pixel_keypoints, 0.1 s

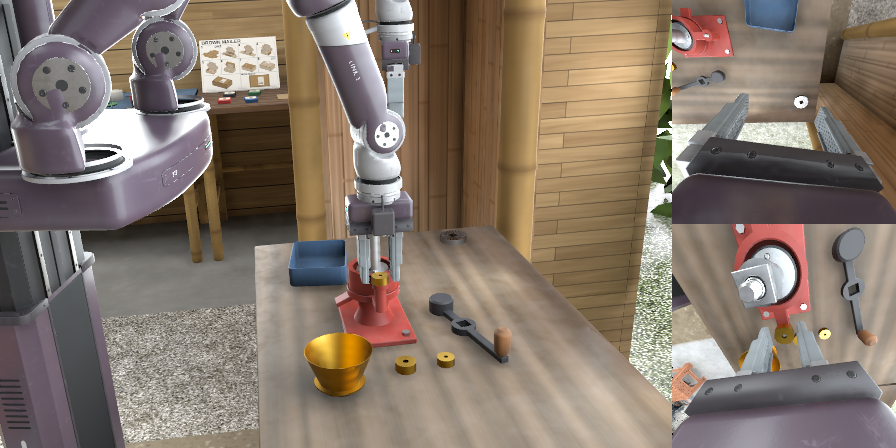R 67 75 1027, 4 94 35, 99 -7 8, 36. L 114 -226 1273, 4 94 35, 8 -35 93, 94. Base. Camera 552, -5 -94 -35

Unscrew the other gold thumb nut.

R541462501526567513559575487 L558226500 B500500500
